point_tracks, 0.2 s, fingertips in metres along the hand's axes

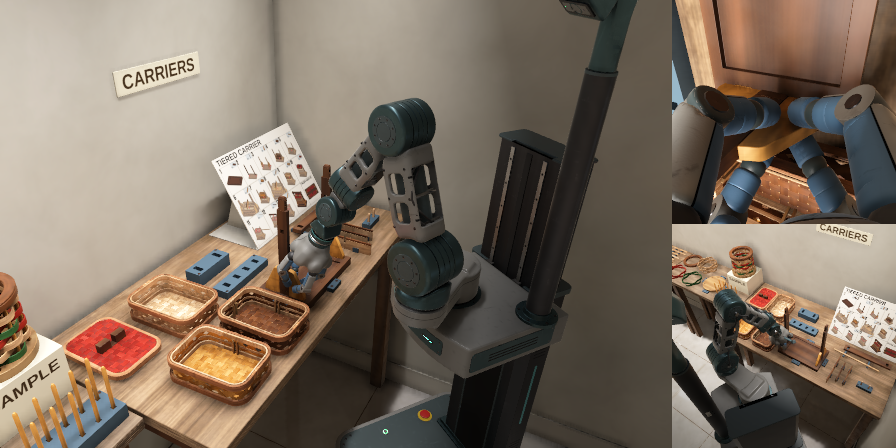R -104 149 1321, -40 70 60, 24 71 -66, 16, tips 0 -17 157, 17 0 157, 0 18 157, -18 0 157. Base. Camera 1646, 2 -87 -49
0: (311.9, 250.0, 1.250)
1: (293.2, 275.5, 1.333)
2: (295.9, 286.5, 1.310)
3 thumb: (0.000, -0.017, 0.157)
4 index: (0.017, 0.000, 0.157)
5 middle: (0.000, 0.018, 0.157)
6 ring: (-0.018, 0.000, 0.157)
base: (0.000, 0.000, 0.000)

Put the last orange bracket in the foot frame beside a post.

0: (312.1, 249.8, 1.249)
1: (293.6, 275.7, 1.332)
2: (296.2, 286.2, 1.310)
4 index: (0.019, 0.000, 0.157)
5 middle: (0.000, 0.020, 0.157)
6 ring: (-0.020, 0.000, 0.157)
